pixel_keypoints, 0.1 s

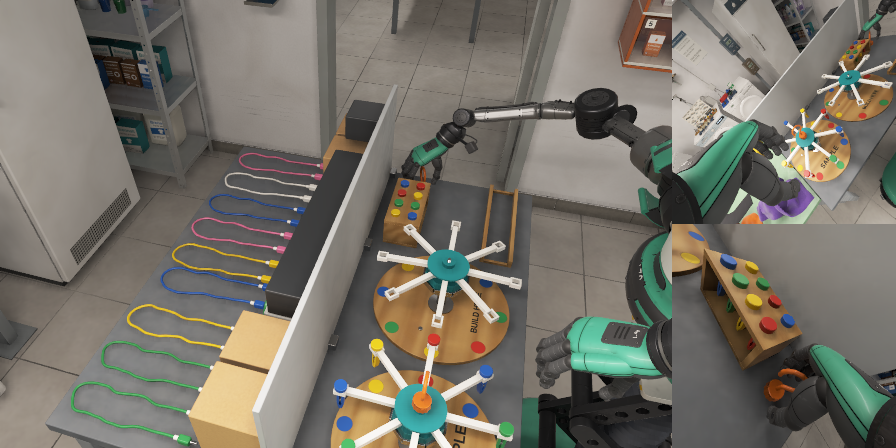R 254 -122 1587, 0 73 69, -97 15 -17, 52, tips 15 13 125, 21 80 125, 4 80 125, -13 81 121, -28 83 109. L 308 192 677, 1 73 69, 79 42 -45, 46, tips 15 -16 125, 21 -77 126, 4 -77 125, -12 -78 122, -28 -80 109. Base. Camera 1023, -1 -73 -68

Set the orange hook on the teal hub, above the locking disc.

R589393507597440507571445506t500500500i500500500m500499500r500500500l500500500 L776640500772751499716705502t500500500i500500500m500501500r500500500l500499500 B500500500
